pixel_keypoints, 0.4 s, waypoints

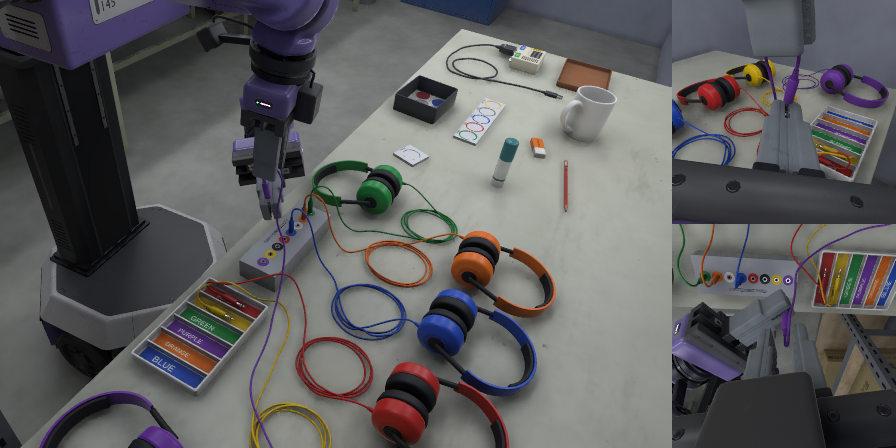R -81 -74 652, -18 72 67, -25 62 -74, 18. L -85 -24 700, 11 73 -68, -99 15 0, 2. Camera 1327, 9 -75 -66

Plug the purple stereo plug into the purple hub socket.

R419282531438405521428429522 L430371491424470506437469508
